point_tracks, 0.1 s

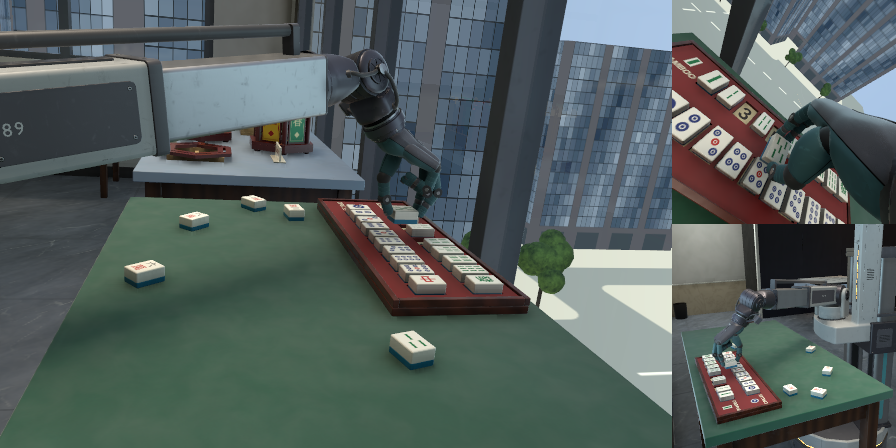R 115 -27 939, -10 95 28, 95 1 31, 38, tips 15 18 122, 24 70 123, 7 71 123, -8 29 65, -17 31 56. Base. Camera 306, 9 -96 -28
0: (415.2, 133.6, 0.906)
1: (388.7, 206.4, 0.931)
2: (421.0, 207.0, 0.948)
3: (0.015, 0.018, 0.122)
4: (0.024, 0.070, 0.123)
5: (0.007, 0.071, 0.123)
6: (-0.008, 0.029, 0.065)
7: (-0.017, 0.031, 0.056)
base: (0.000, 0.000, 0.000)

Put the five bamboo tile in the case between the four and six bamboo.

0: (437.3, 137.5, 0.914)
1: (414.9, 209.5, 0.942)
2: (438.8, 210.2, 0.953)
3: (0.016, 0.028, 0.120)
4: (0.024, 0.065, 0.122)
5: (0.006, 0.066, 0.122)
6: (-0.008, 0.029, 0.064)
7: (-0.016, 0.031, 0.057)
